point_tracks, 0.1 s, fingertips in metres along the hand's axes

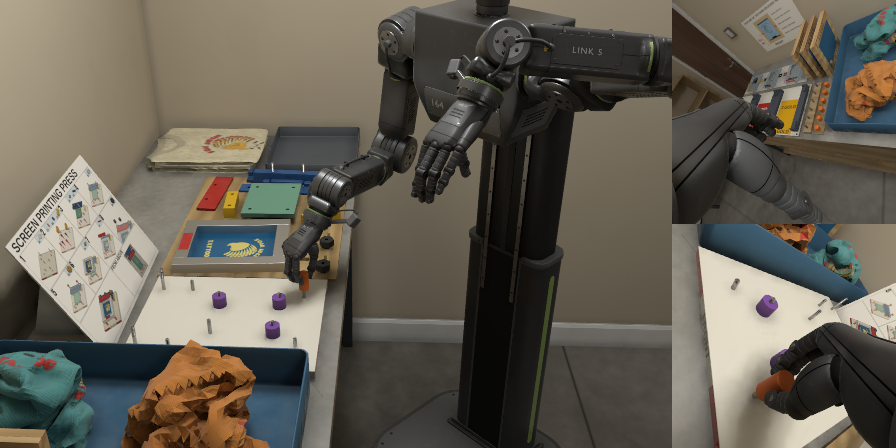R -70 114 1627, 2 87 49, -75 34 -57, 15, tips 13 25 104, 20 52 106, 5 52 105, -9 35 47, -18 35 43. L 151 -61 1076, 2 87 48, 75 -33 57, 81, tips 13 10 103, 18 -89 104, 3 -90 105, -11 -90 102, -24 -88 86. Base. Camera 962, -2 -88 -48
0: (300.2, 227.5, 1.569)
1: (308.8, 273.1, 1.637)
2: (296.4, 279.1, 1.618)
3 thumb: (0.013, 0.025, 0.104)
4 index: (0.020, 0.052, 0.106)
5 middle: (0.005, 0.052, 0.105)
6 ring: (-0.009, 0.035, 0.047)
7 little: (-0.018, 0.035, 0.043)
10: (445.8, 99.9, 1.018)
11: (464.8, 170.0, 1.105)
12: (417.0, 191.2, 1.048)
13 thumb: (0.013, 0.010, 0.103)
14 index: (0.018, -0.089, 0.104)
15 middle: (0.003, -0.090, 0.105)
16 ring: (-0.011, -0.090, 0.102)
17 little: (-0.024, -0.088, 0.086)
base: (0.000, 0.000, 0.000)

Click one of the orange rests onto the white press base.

0: (299.7, 229.5, 1.572)
1: (305.8, 276.1, 1.636)
2: (298.4, 279.7, 1.624)
3 thumb: (0.015, 0.043, 0.098)
4 index: (0.018, 0.042, 0.102)
5 middle: (0.005, 0.043, 0.101)
6 ring: (-0.009, 0.036, 0.047)
10: (445.7, 99.8, 1.018)
11: (464.8, 170.0, 1.105)
12: (417.0, 191.2, 1.048)
